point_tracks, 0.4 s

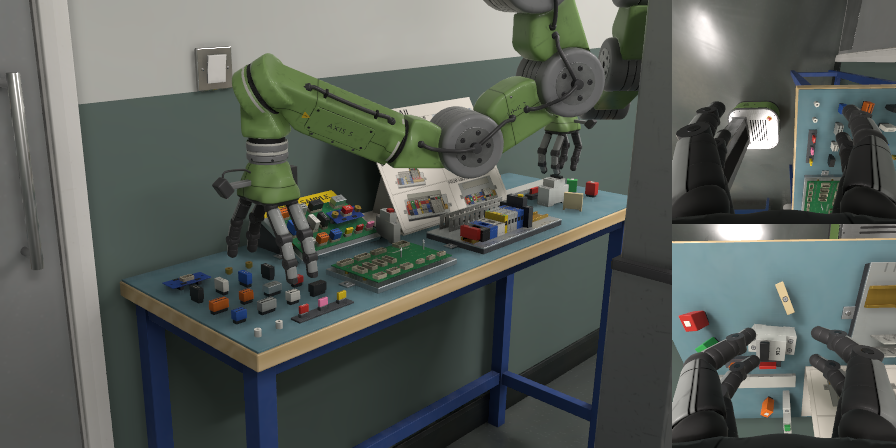R 573 -147 1971, 0 96 28, -72 20 -66, 61, tips 18 -39 147, 18 39 147, -18 39 146, -18 -39 147. L -97 52 1138, 1 96 29, -66 -22 72, 126, tips 18 74 147, 18 -74 147, -18 -74 147, -18 74 147. Base. Camera 545, -1 -96 -29
0: (561.8, 119.3, 1.937)
1: (566.3, 163.6, 1.998)
2: (549.5, 168.3, 1.944)
3: (0.018, -0.039, 0.147)
4: (0.018, 0.039, 0.147)
5: (-0.018, 0.039, 0.146)
6: (-0.018, -0.039, 0.147)
10: (267.2, 179.1, 1.103)
11: (241.7, 246.0, 1.191)
12: (300.5, 270.7, 1.086)
13: (0.018, 0.074, 0.147)
14: (0.018, -0.074, 0.147)
15: (-0.018, -0.074, 0.147)
16: (-0.018, 0.074, 0.147)
base: (0.000, 0.000, 0.000)

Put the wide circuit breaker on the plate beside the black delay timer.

0: (564.0, 122.3, 1.954)
1: (569.9, 166.2, 2.012)
2: (549.9, 170.5, 1.966)
5: (-0.018, 0.038, 0.146)
6: (-0.018, -0.038, 0.146)
10: (267.2, 179.1, 1.103)
11: (241.8, 246.0, 1.191)
12: (300.5, 270.7, 1.086)
